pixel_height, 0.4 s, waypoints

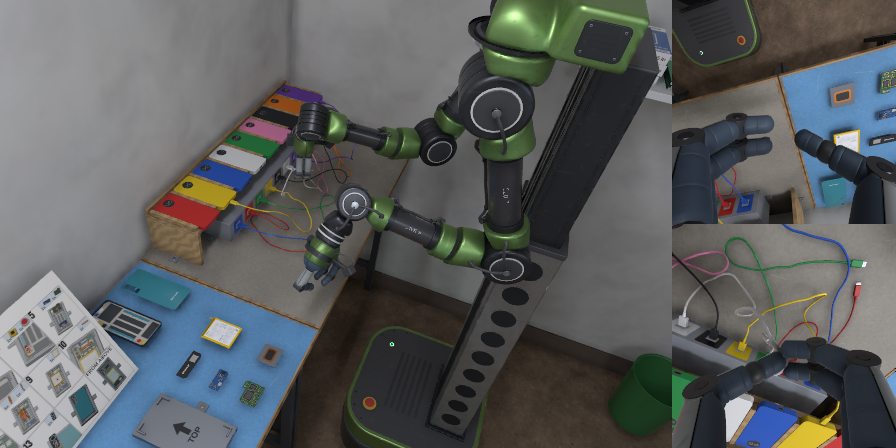R -25 889 1159, -7 100 2, 19 3 -98, 0, tips 0 -7 130, 12 6 131, -12 6 131. L 33 901 758, -7 100 2, -67 -3 -74, 18, tips 0 18 129, 12 -17 131, -12 -17 131. Base. Camera 1063, 6 68 73, 100 -9 0

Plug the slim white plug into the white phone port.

R298173174t500505497i500497498m500497498 L314284162500500500499t500500500i500501500m500500500 B500500500
